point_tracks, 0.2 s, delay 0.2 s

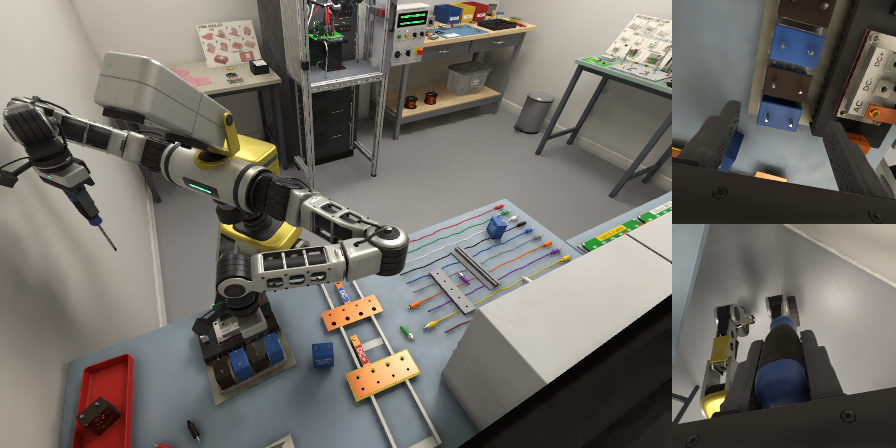R -599 -38 775, 0 72 69, -90 -30 31, 29. L -177 242 707, 0 72 69, -48 -60 64, 72. Base. Camera 807, 0 -72 -69
0: (56.1, 164.7, 0.692)
1: (92.7, 209.9, 0.767)
2: (79.1, 204.1, 0.782)
10: (243.6, 302.8, 0.625)
11: (247.9, 316.6, 0.736)
12: (261.3, 351.0, 0.678)
base: (0.000, 0.000, 0.000)

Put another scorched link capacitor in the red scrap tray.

0: (56.1, 164.3, 0.691)
1: (88.6, 208.0, 0.771)
2: (82.9, 205.6, 0.777)
10: (240.6, 312.7, 0.638)
11: (245.2, 324.8, 0.750)
12: (258.2, 359.2, 0.692)
